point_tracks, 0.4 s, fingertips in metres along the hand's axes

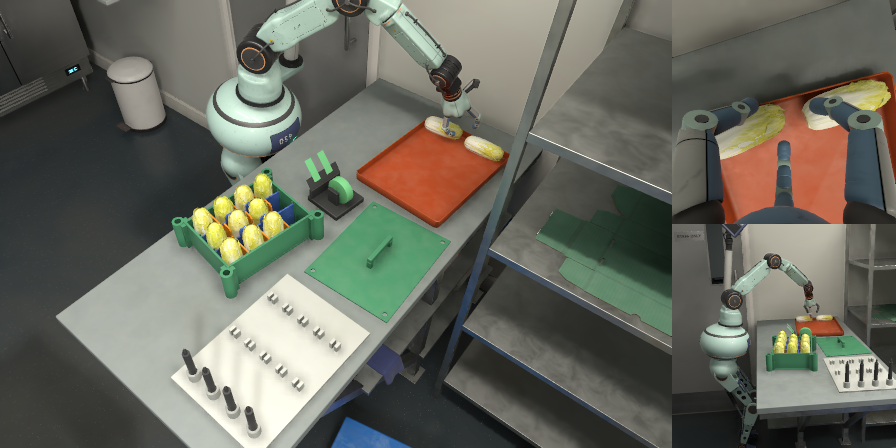R 415 -329 1755, 38 46 80, 9 85 -53, 66, tips 0 -41 147, 36 20 146, -35 20 146. Base. Camera 1152, 1 -67 -74
0: (453.5, 99.8, 1.659)
1: (458.1, 113.7, 1.778)
2: (463.7, 133.1, 1.732)
3 thumb: (0.000, -0.041, 0.147)
4 index: (0.036, 0.020, 0.146)
5 middle: (-0.035, 0.020, 0.146)
base: (0.000, 0.000, 0.000)

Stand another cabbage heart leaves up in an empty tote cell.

0: (452.9, 102.6, 1.670)
1: (457.0, 116.0, 1.790)
2: (463.2, 135.4, 1.745)
3 thumb: (0.000, -0.042, 0.147)
5 middle: (-0.036, 0.020, 0.147)
